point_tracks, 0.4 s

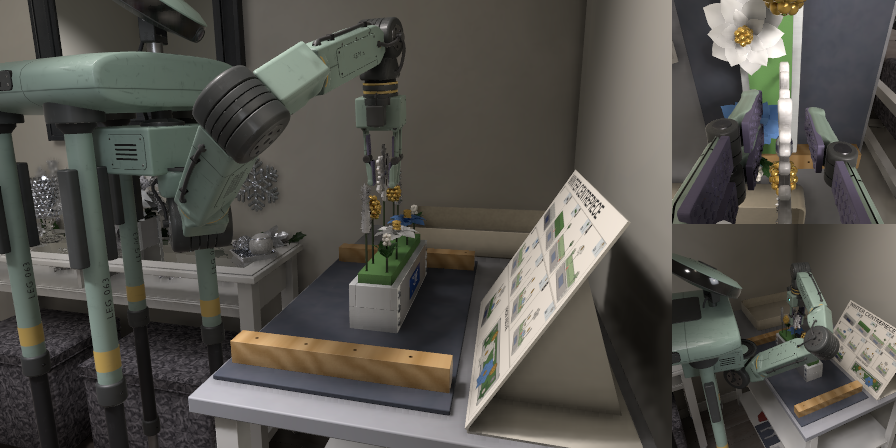R 89 -91 976, 5 95 32, -95 -5 31, 30. Base. Camera 383, -3 -97 -22
0: (380.1, 110.7, 0.937)
1: (394.8, 175.2, 0.968)
2: (368.9, 174.6, 0.983)
base: (0.000, 0.000, 0.000)

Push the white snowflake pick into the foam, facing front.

0: (358.7, 88.9, 0.858)
1: (381.0, 158.3, 0.893)
2: (348.0, 158.8, 0.912)
